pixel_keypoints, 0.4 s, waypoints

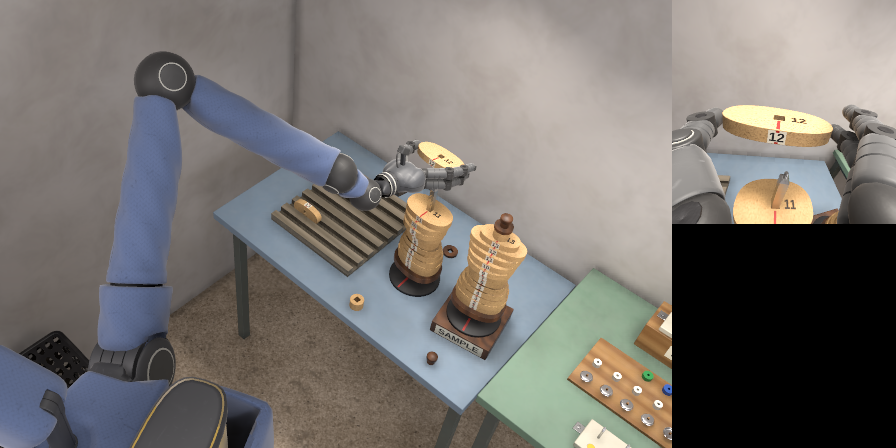R 264 -163 1835, 75 -36 56, 66 47 -59, 146, tips 0 -88 174, 15 88 178, -15 73 178. Base. Camera 1645, 7 -68 -73

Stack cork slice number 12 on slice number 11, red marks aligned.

R568450488579397480624440489t500505502i500500500m500492501 B500500500
